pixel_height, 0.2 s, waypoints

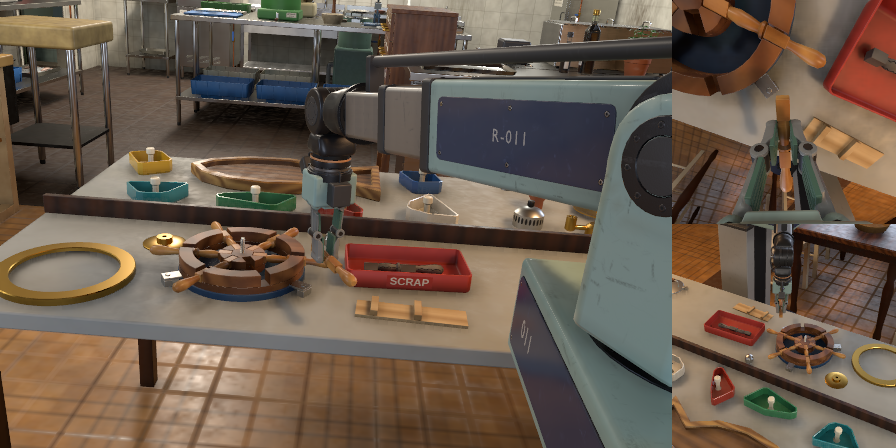R 9 410 950, 0 100 0, 90 0 43, 13. Base. Camera 500, 2 36 93, 100 -7 0

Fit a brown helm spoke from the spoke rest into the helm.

R289230114500498500487 B500500500
